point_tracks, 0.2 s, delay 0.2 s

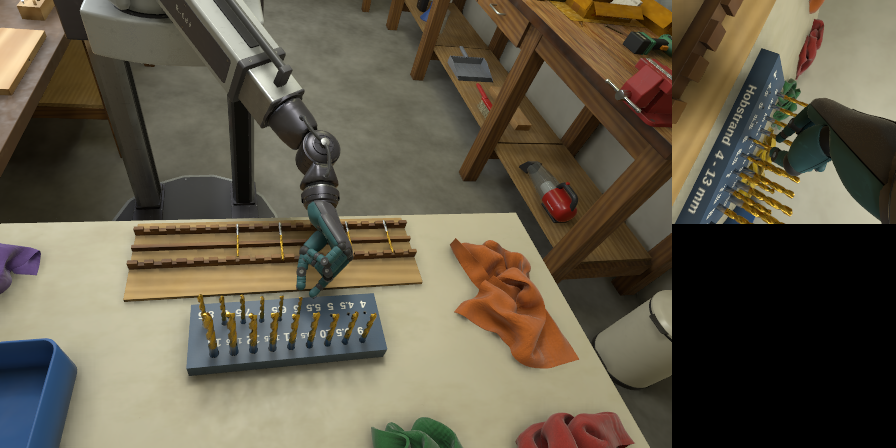R -46 101 667, -54 82 -22, 84 51 -18, 0, tips 20 37 122, 21 62 123, 6 29 74, -9 26 81, -17 28 71. Base. Camera 1468, 15 -64 -75
0: (345.8, 225.1, 0.693)
1: (301.9, 281.4, 0.669)
2: (312.0, 288.0, 0.666)
3: (0.020, 0.037, 0.122)
4: (0.021, 0.062, 0.123)
5: (0.006, 0.029, 0.074)
6: (-0.009, 0.026, 0.081)
7: (-0.017, 0.028, 0.071)
base: (0.000, 0.000, 0.000)

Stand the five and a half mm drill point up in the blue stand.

0: (332.7, 209.2, 0.674)
1: (294.7, 270.0, 0.682)
2: (305.2, 275.5, 0.681)
4: (0.021, 0.061, 0.123)
6: (-0.009, 0.026, 0.080)
7: (-0.016, 0.028, 0.071)
